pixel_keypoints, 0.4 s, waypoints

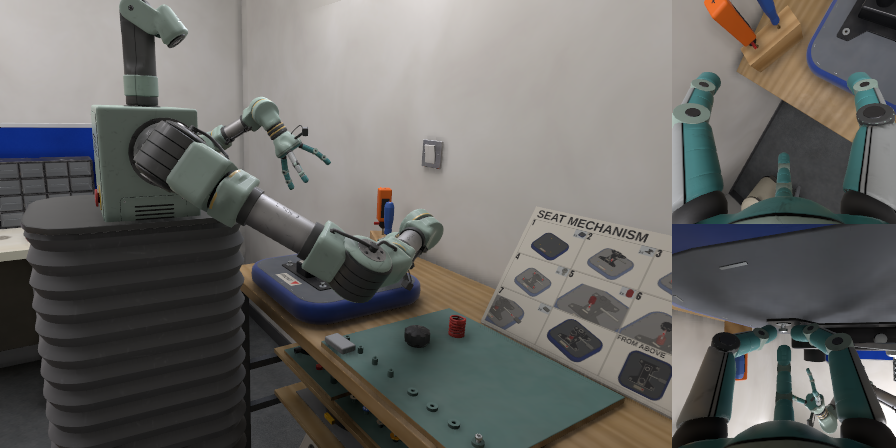R 115 106 1253, -30 39 87, -91 -40 -14, 19, tips 0 -18 146, 15 9 147, -15 9 147. L -90 -154 1510, 56 81 16, -4 22 -97, 142, tips 0 82 147, 71 -41 147, -71 -41 147. Base. Camera 479, 3 -97 -24

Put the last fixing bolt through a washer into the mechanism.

R557497456558543450540537456t500499501i501501500m499501500 L449379500 B500500500
